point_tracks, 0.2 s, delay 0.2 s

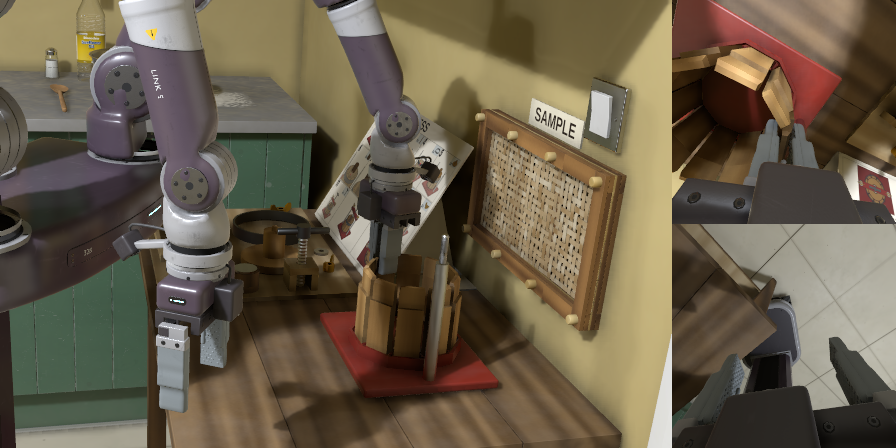R -152 163 971, -7 94 33, -26 30 -92, 94. L 72 59 1374, -7 94 33, -54 -32 78, 15. Base. Camera 624, 7 -94 -33
0: (196.4, 271.3, 0.932)
1: (214.2, 352.0, 1.024)
2: (170.9, 399.9, 0.919)
10: (389.6, 186.5, 1.334)
11: (375.5, 257.7, 1.388)
12: (389.0, 265.9, 1.361)
base: (0.000, 0.000, 0.000)

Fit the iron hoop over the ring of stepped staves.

0: (196.5, 271.3, 0.932)
1: (214.3, 352.0, 1.024)
2: (171.0, 399.8, 0.919)
10: (389.9, 182.9, 1.333)
11: (373.0, 252.8, 1.392)
12: (392.2, 264.2, 1.353)
base: (0.000, 0.000, -0.001)
